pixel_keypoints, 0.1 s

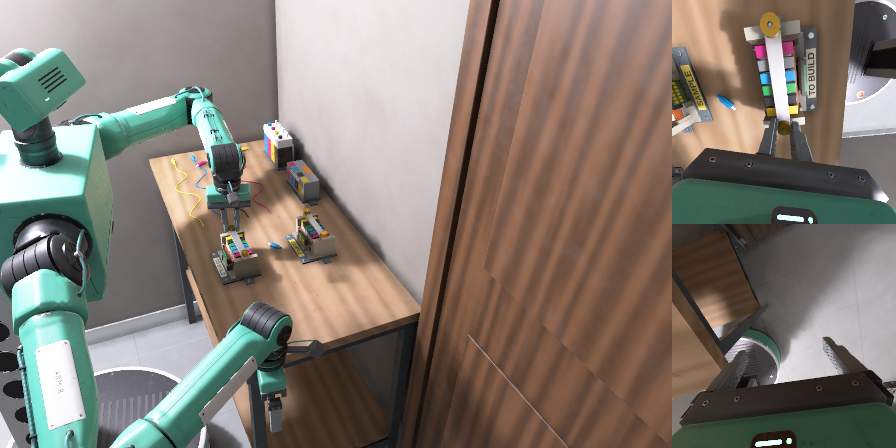R -130 353 1115, -3 82 57, 26 56 -79, 110. L -282 7 1513, -2 82 57, -99 6 -13, 18. Base. Camera 961, 3 -82 -57

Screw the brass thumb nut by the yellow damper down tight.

R432700500429724500440802500 L392446500392501503399504496 B500500500
